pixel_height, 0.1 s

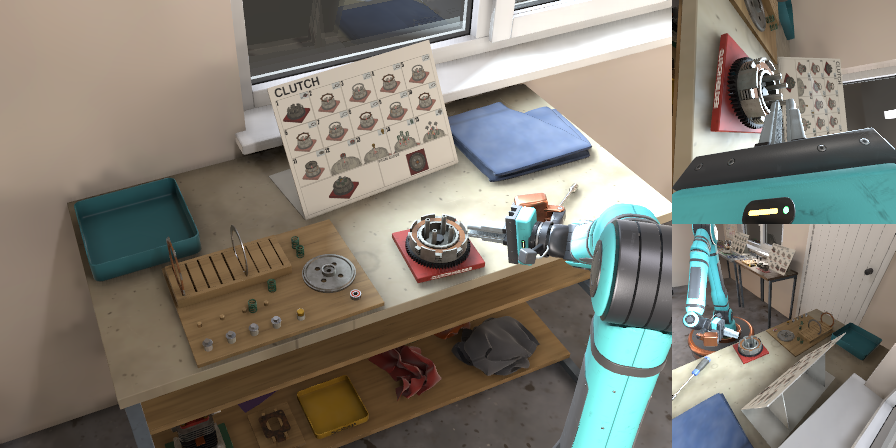R 253 1007 1157, -87 19 45, -17 -98 9, 8. Camera 1103, -2 65 76, 100 2 0

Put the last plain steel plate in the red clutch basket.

R466214136500496492508
